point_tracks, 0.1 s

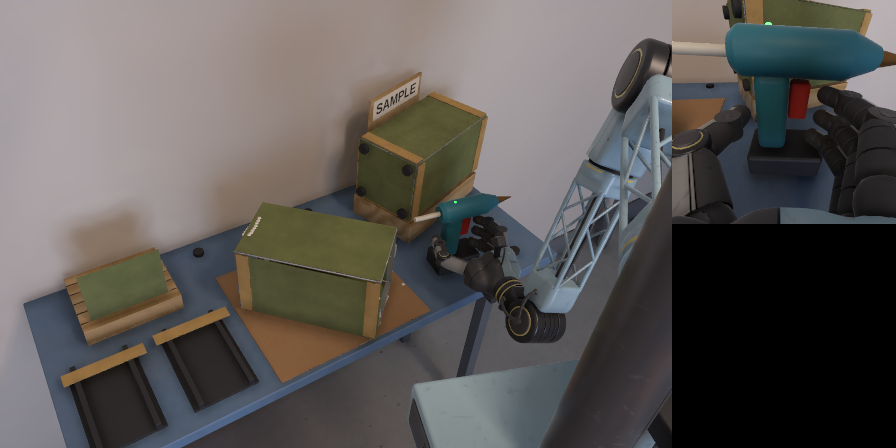R 274 30 1345, -35 -55 76, 93 -21 28, 77, tips 0 -53 176, 30 47 178, 0 47 178, -30 40 178. Base. Camera 986, 3 -76 -65
0: (488.5, 269.6, 1.254)
1: (439.4, 241.6, 1.331)
2: (478.0, 232.0, 1.359)
3: (0.000, -0.053, 0.176)
4: (0.030, 0.047, 0.178)
5: (0.000, 0.047, 0.178)
6: (-0.030, 0.040, 0.178)
base: (0.000, 0.000, 0.000)

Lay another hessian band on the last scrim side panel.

0: (495.8, 278.5, 1.234)
1: (446.4, 249.4, 1.312)
2: (483.6, 239.9, 1.339)
3: (0.000, -0.049, 0.176)
4: (0.030, 0.046, 0.178)
6: (-0.030, 0.047, 0.178)
